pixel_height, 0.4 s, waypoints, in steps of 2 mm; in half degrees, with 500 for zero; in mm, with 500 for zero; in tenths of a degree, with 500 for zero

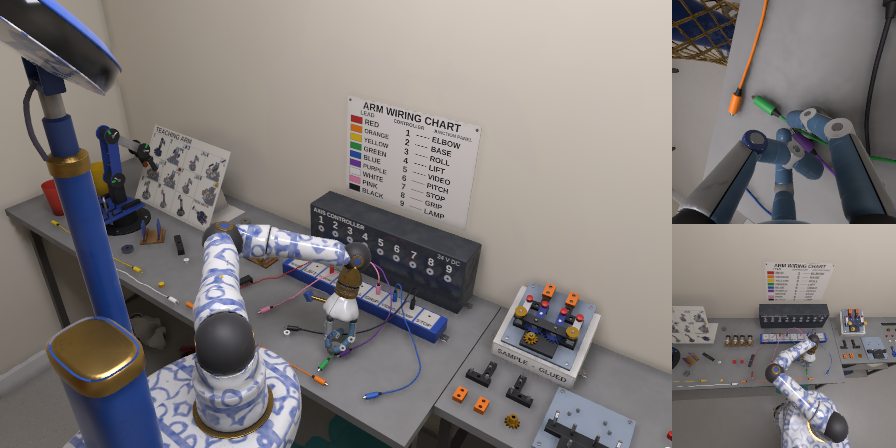R -5 1001 1005, -25 93 -28, 62 38 69, 21, tips 0 28 102, 10 5 145, -13 7 146. Base. Camera 1841, 0 53 85, 100 -1 0

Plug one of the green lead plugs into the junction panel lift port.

R327351416500493500498t500500499i498499499m500500500 B500500500
